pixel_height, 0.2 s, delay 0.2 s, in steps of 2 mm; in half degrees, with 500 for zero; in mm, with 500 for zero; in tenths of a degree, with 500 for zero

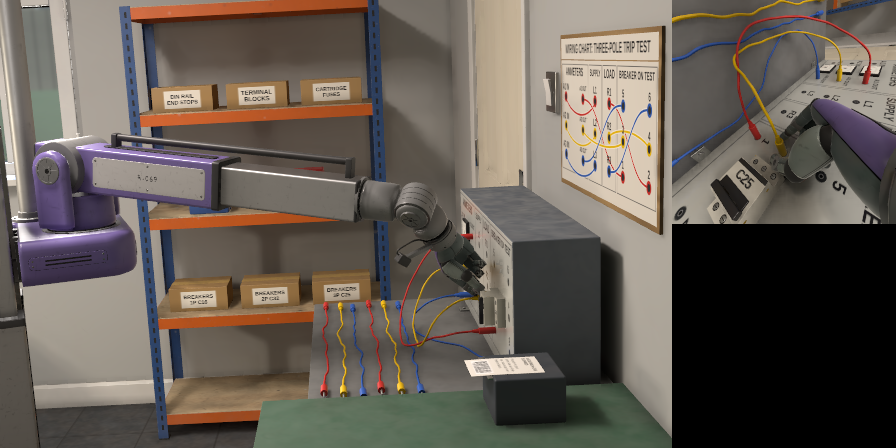R 254 461 1686, 66 70 -27, 2 34 94, 7, tips 15 29 122, 15 68 123, 7 34 80, -8 29 73, -18 31 65. Base. Camera 1391, -1 18 98, 100 5 0

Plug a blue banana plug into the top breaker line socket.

R474288472501502501501t500500500i500500500m499503507r500502505l500502505 B500500500
